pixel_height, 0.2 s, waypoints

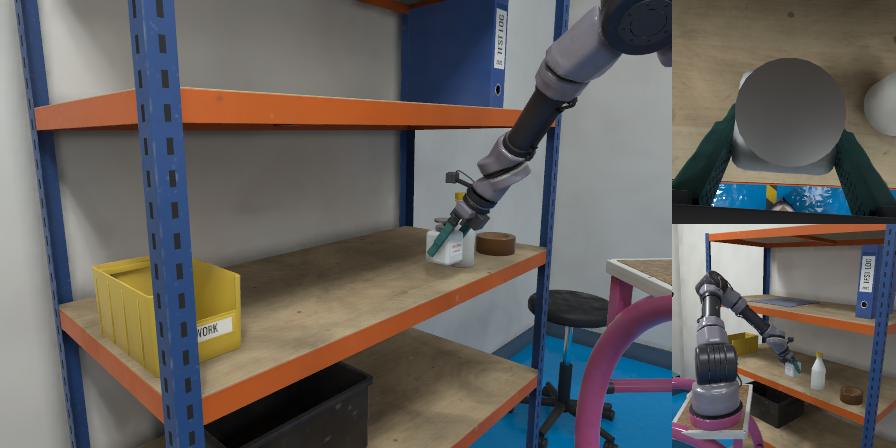R 249 264 1092, -40 81 43, 73 0 68, 66. Camera 339, 0 18 98, 100 1 0

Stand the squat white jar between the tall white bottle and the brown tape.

R474241083500500499493
